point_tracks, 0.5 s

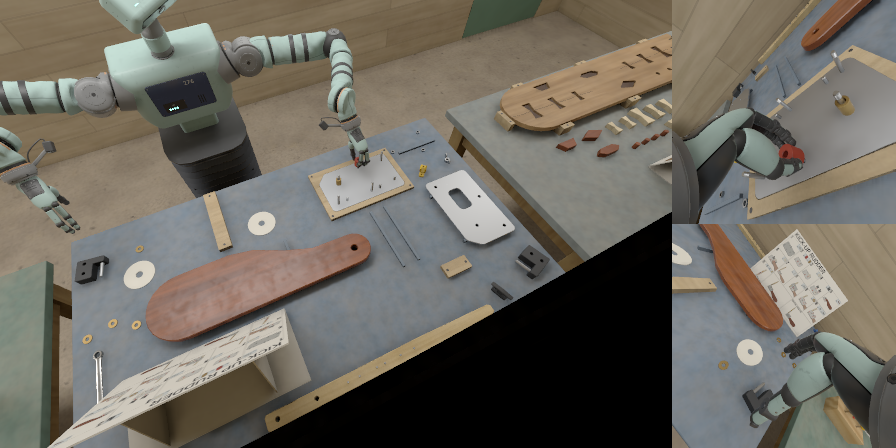R -680 -24 798, 3 52 85, 59 68 -43, 81, tips 13 -10 103, 18 89 104, 3 90 105. L 74 -213 1054, 3 52 85, -63 -65 42, 18, tips 13 -22 105, 21 -50 105, 5 -55 105. Base. Camera 845, -3 -52 -85
0: (28.0, 184.4, 0.695)
1: (64.5, 200.9, 0.820)
2: (73.3, 227.3, 0.776)
3: (0.013, -0.010, 0.103)
4: (0.018, 0.089, 0.104)
5: (0.003, 0.090, 0.105)
10: (358.2, 132.5, 0.952)
11: (353.2, 156.8, 1.062)
12: (360.7, 163.1, 1.046)
13: (0.013, -0.022, 0.105)
14: (0.021, -0.050, 0.105)
15: (0.005, -0.055, 0.105)
base: (0.000, 0.000, 0.000)

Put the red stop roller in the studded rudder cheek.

0: (28.1, 184.3, 0.695)
1: (64.6, 200.8, 0.820)
2: (73.4, 227.2, 0.776)
10: (358.0, 136.9, 0.967)
11: (354.5, 161.7, 1.074)
12: (358.9, 165.4, 1.065)
13: (0.013, -0.029, 0.103)
14: (0.019, -0.045, 0.104)
15: (0.005, -0.050, 0.103)
